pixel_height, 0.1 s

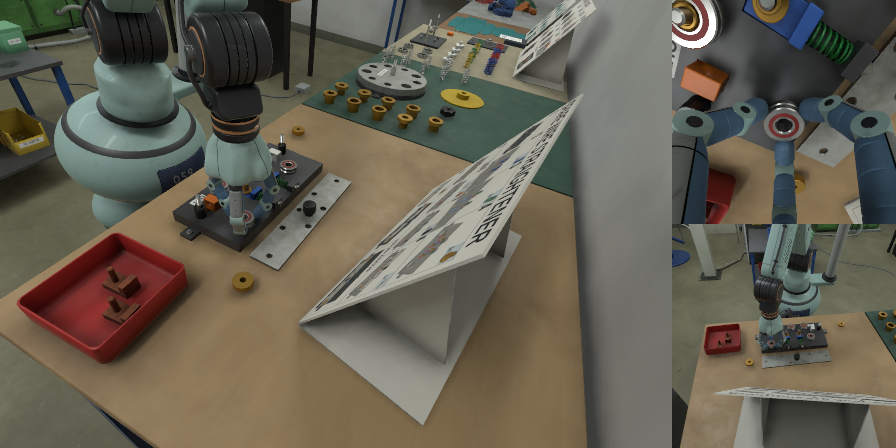R -104 387 413, -1 100 0, 89 1 -45, 32, tips 0 -23 147, 20 11 147, -22 13 147. Base. Camera 423, 8 68 73, 99 -12 0

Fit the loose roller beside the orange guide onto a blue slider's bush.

R243214036500500500483t500510496i490495495m511493495 B500500500
